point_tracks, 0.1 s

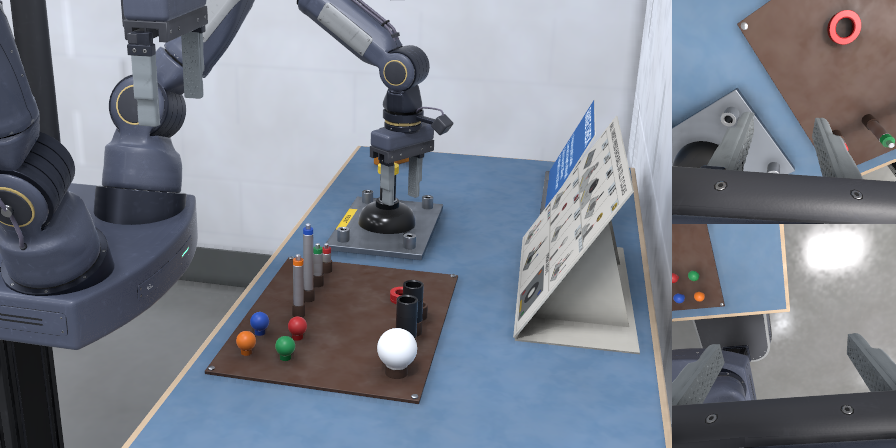R -176 -134 1011, -1 93 37, -24 36 -90, 110. L 114 -53 1650, 0 93 38, -77 24 -60, 52. Base. Camera 1482, 1 -93 -37
0: (164.8, -14.9, 0.966)
1: (194.1, 85.2, 1.069)
2: (145.8, 114.3, 0.952)
10: (401.8, 126.9, 1.605)
11: (385.1, 197.3, 1.629)
12: (414.6, 188.2, 1.672)
base: (0.000, 0.000, 0.000)

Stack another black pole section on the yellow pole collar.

0: (164.5, -14.7, 0.966)
1: (194.0, 85.3, 1.069)
2: (145.7, 114.5, 0.952)
10: (405.0, 140.3, 1.558)
11: (386.7, 212.2, 1.583)
12: (418.9, 203.5, 1.622)
